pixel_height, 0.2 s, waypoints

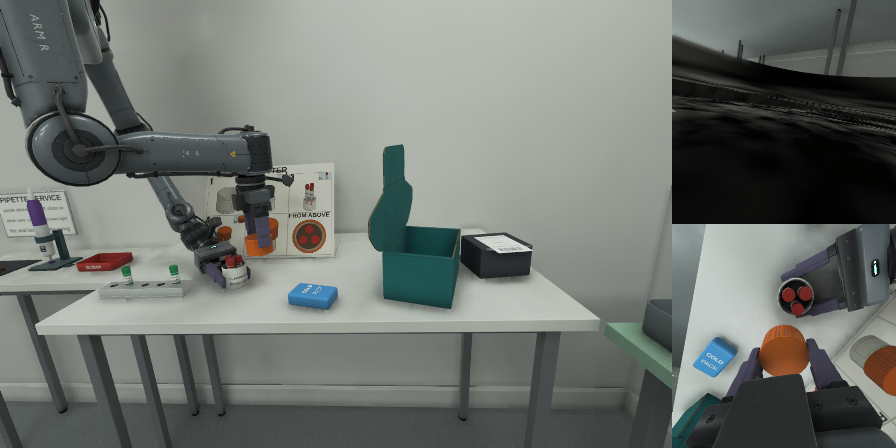R -202 217 731, 0 100 0, -56 0 83, 62. L -272 311 726, 68 34 -65, 69 0 72, 55. Base. Camera 330, -2 25 97, 100 6 0

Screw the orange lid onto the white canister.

R247237118500462500494 L234275020500500500494 B500500500
